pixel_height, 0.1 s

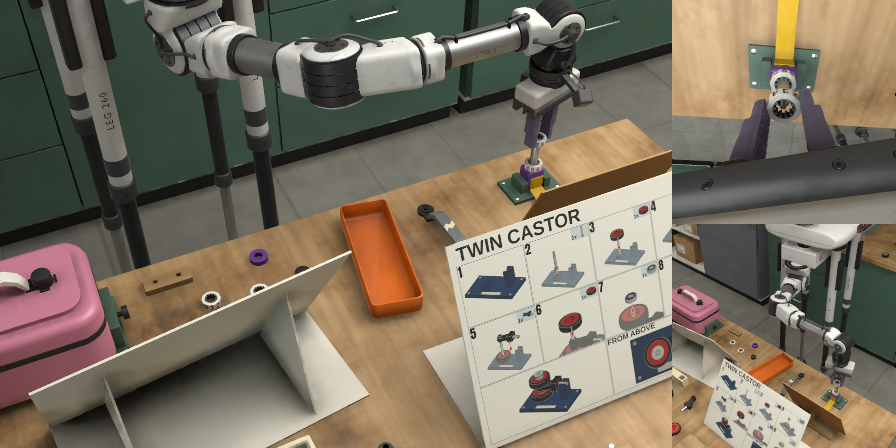R 322 933 1197, -1 100 1, -76 0 -65, 29. Base. Camera 1055, -2 69 73, 100 3 0

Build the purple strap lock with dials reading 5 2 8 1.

R535148092499500499471 B500500500
